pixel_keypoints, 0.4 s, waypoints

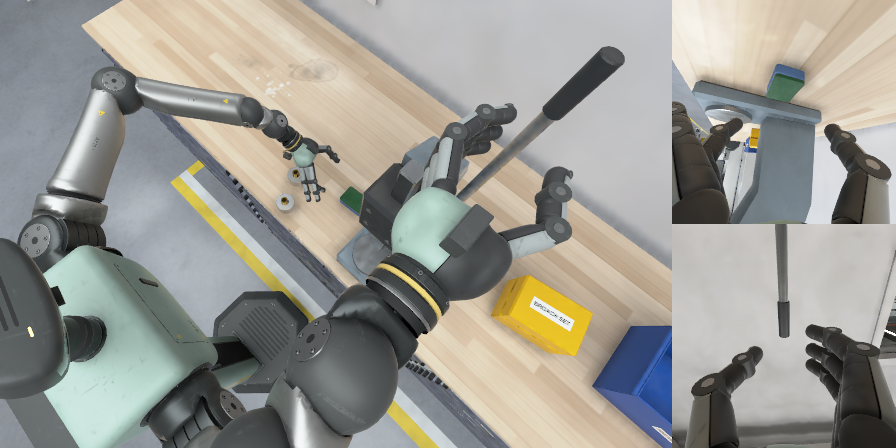R 163 -58 280, 68 -68 26, -73 -64 23, 50, tips 0 -34 145, 23 33 147, 0 33 147, -23 33 147. L -23 -161 1008, 63 49 60, 39 -87 30, 96, tips 0 58 145, 23 -103 129, 0 -56 146, -23 -102 129. Camera 1049, -1 -32 -95

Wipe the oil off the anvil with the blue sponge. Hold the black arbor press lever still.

R602546488719442489647367493t500499500i500500500m500500500r500500500 L466389500499401501483448499t500500500i500500500m500500500r500500500
